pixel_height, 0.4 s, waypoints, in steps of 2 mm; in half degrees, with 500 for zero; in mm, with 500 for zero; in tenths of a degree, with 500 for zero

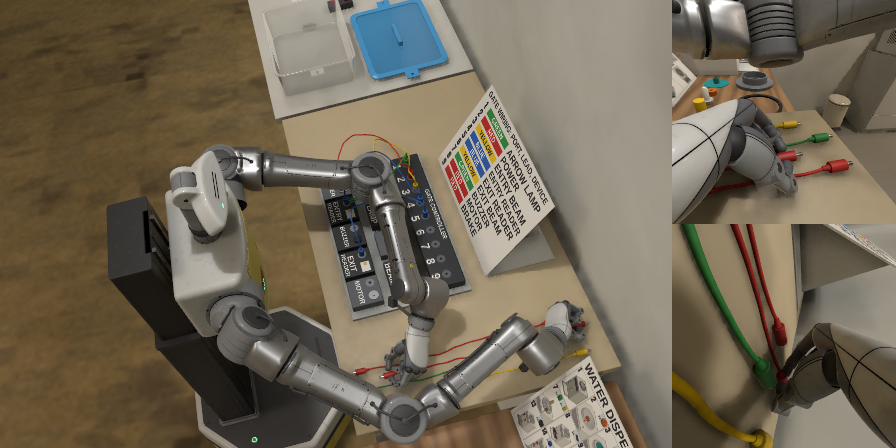R 417 1571 689, 76 64 9, -7 -6 100, 1, tips 18 39 122, 19 64 123, 7 48 68, -11 47 60. L -65 1571 583, -62 76 -19, -24 5 97, 5, tips 17 -35 122, 18 -66 124, 7 -47 80, -11 -44 71. Base. Camera 2399, -10 83 55, 99 13 0

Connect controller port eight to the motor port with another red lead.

R580324413500500500499t501522490i505477486m500500500r500500500 L388374412500500500495t500496500i500502500m499500500r500501500 B500500500
